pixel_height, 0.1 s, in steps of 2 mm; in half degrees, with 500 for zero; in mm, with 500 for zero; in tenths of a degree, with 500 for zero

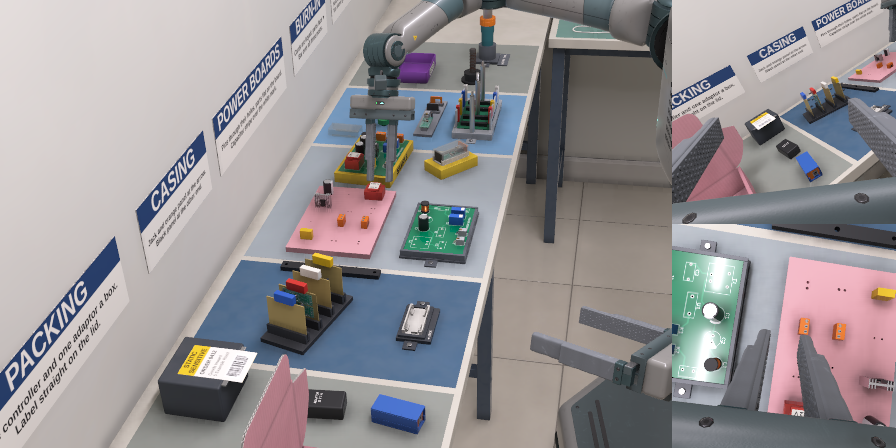R 22 994 1788, -10 91 -39, -97 1 26, 28. L 252 834 1042, -77 7 64, 63 28 73, 128. Base. Camera 1871, -4 53 85, 100 7 0

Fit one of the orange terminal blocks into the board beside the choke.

R350184433511500498500 L565328519500500500500 B500500500
